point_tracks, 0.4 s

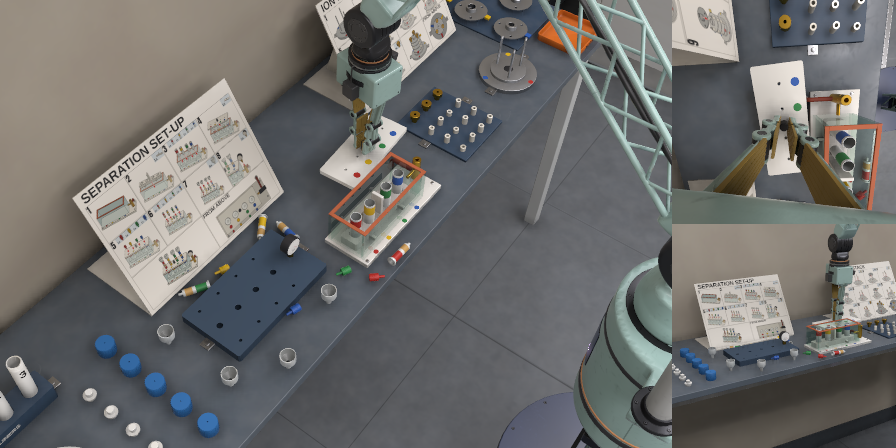R 65 -188 1944, -2 62 78, 66 59 -45, 14. Camera 1492, 1 -62 -78
0: (366.1, 101.2, 1.850)
1: (358.5, 135.8, 1.952)
2: (368.8, 144.2, 1.936)

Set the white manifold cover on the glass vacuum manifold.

0: (367.7, 83.9, 1.799)
1: (362.2, 122.3, 1.898)
2: (368.4, 127.2, 1.889)
